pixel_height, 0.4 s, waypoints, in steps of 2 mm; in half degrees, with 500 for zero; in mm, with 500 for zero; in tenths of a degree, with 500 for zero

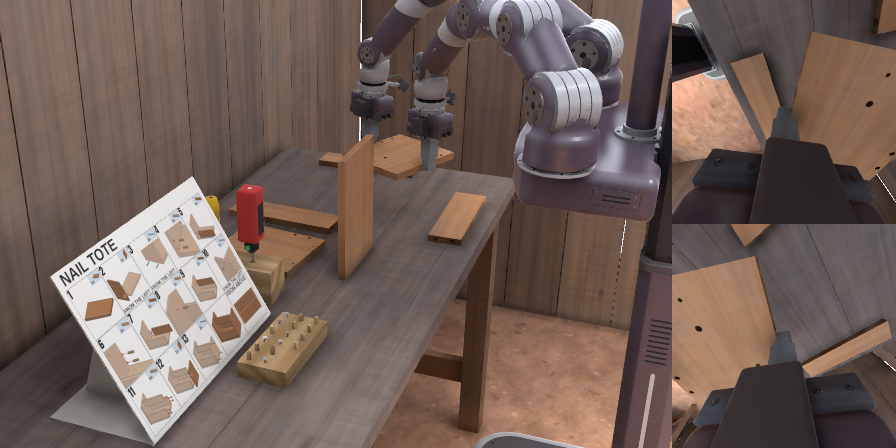R 81 752 2074, -3 100 2, -69 -4 72, 0. L 209 753 1940, 2 100 -2, -69 3 72, 0. Base. Camera 1663, 0 42 91, 100 0 0

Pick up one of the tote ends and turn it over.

R372145454497500497501 L425160457504500502500 B496503500
